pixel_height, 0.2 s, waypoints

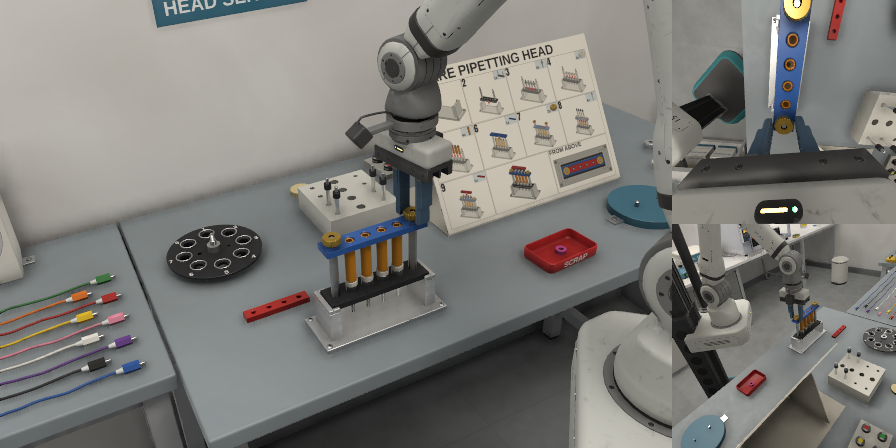R 82 493 828, 0 100 0, -59 0 80, 32. Base. Camera 665, -3 52 85, 100 6 0

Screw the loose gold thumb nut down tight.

R412209172500500500486 B500500500
